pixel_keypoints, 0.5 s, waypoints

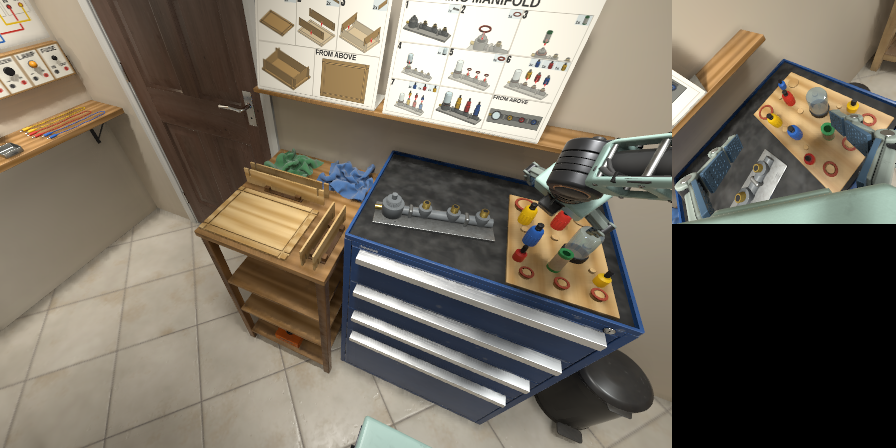R 489 -43 634, 54 11 83, 52 74 -43, 138. Base. Camera 607, 0 -69 -72

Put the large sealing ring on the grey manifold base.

R734446472677429480760464500 B500500500
